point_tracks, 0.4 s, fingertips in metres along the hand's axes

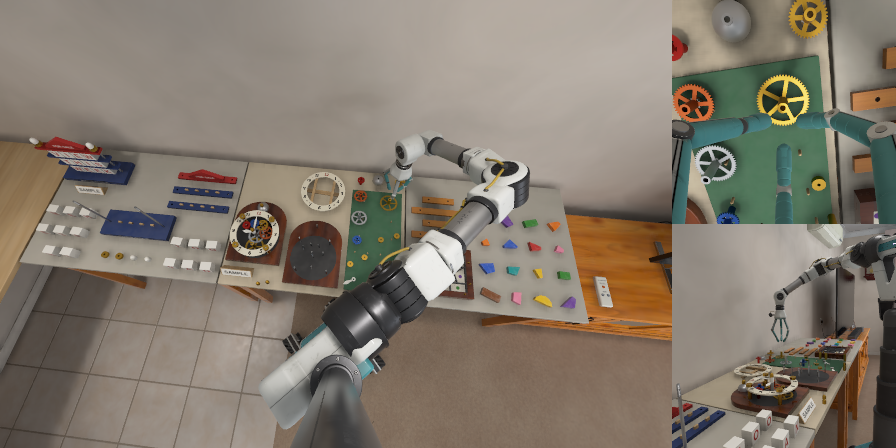R 248 -142 1246, 0 39 92, 71 65 -27, 28, tips 0 -21 199, 17 10 199, -18 10 199. Base. Head -39 67. Camera 1228, 0 -39 -92
0: (398.0, 174.9, 1.136)
1: (388.2, 186.7, 1.253)
2: (396.7, 193.5, 1.240)
3 thumb: (0.000, -0.021, 0.199)
4 index: (0.017, 0.010, 0.199)
5 middle: (-0.018, 0.010, 0.199)
base: (0.000, 0.000, 0.000)
head: (-0.674, 1.170)

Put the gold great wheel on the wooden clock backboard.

0: (395.7, 179.7, 1.169)
1: (386.4, 190.5, 1.287)
2: (394.7, 197.2, 1.273)
3 thumb: (0.000, -0.020, 0.200)
4 index: (0.018, 0.010, 0.199)
5 middle: (-0.017, 0.011, 0.199)
